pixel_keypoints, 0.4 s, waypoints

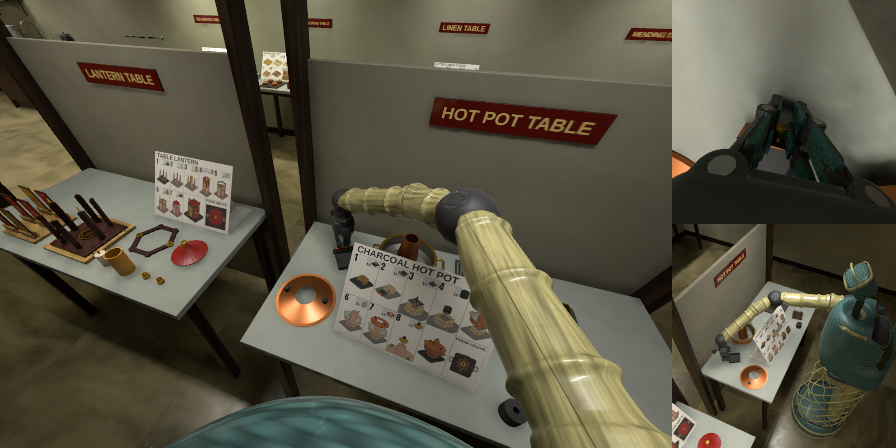R 27 87 1085, 0 74 67, 98 -14 16, 16. Base. Camera 812, 0 -74 -67

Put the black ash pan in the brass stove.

R509482466505517470511516467 B500500500
